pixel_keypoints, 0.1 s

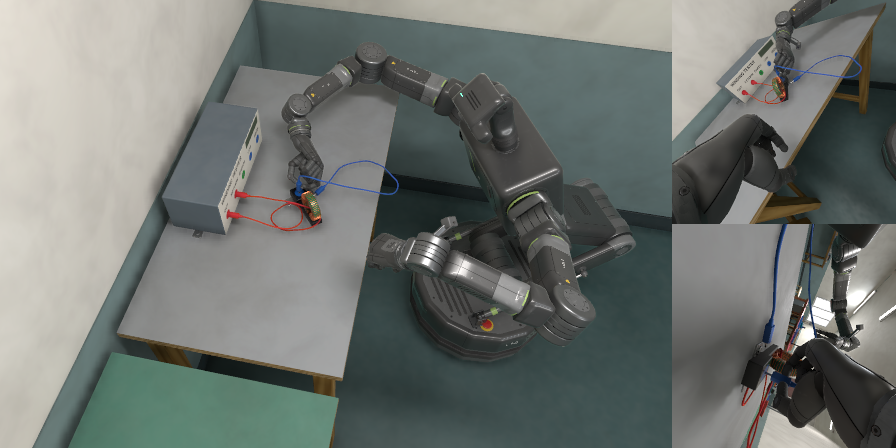R -103 -99 1514, -45 89 -12, 88 41 -22, 2, tips 18 34 106, 19 57 108, 7 45 63, -10 43 56, -22 41 51. L 125 91 1300, 6 51 86, 74 55 -38, 12, tips 15 -28 124, 15 -66 126, 6 -44 74, -10 -40 66, -21 -39 60. Base. Camera 2056, 1 -58 -82

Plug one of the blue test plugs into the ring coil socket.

R481390503459446504464449505t502520487i504481487m500500500r500499500l501499501 L553520500556562501548552499t500500500i500500500m500500500r500500500l500499499 B500500500
